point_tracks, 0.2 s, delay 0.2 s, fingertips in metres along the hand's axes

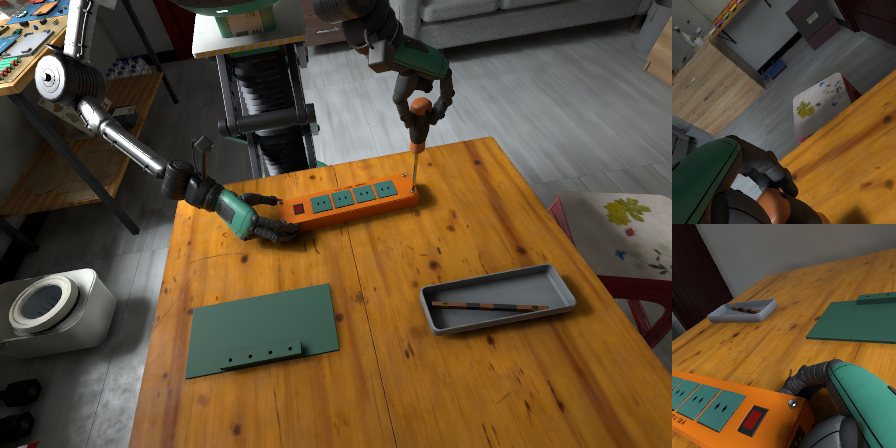R -105 -18 725, 81 4 58, 40 69 -61, 68, tips 15 7 125, 24 91 125, 7 90 125, -10 43 56, -22 42 51. L 138 -175 566, 13 56 82, -97 23 -1, 23, tips 17 -29 124, 24 -65 125, 6 -68 126, -10 -43 56, -21 -38 54. Base. Camera 1237, -10 -64 -77
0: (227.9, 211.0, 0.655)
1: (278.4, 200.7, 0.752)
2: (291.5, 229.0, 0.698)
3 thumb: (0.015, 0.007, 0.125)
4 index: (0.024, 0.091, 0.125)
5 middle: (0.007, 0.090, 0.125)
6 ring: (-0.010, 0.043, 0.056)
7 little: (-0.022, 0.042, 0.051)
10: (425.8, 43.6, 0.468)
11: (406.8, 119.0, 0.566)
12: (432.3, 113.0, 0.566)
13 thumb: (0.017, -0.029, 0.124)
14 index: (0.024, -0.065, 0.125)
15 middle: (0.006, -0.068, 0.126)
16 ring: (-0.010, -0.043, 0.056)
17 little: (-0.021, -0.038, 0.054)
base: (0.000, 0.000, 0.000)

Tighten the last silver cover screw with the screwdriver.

0: (228.0, 211.0, 0.655)
1: (279.4, 202.8, 0.747)
2: (290.6, 226.4, 0.702)
3 thumb: (0.017, 0.036, 0.121)
4 index: (0.023, 0.076, 0.125)
5 middle: (0.007, 0.074, 0.123)
7 little: (-0.021, 0.042, 0.051)
10: (426.4, 42.8, 0.467)
11: (411.5, 117.5, 0.565)
12: (427.9, 113.1, 0.566)
13 thumb: (0.017, -0.054, 0.115)
14 index: (0.022, -0.054, 0.121)
15 middle: (0.006, -0.052, 0.120)
16 ring: (-0.011, -0.043, 0.055)
17 little: (-0.020, -0.038, 0.054)
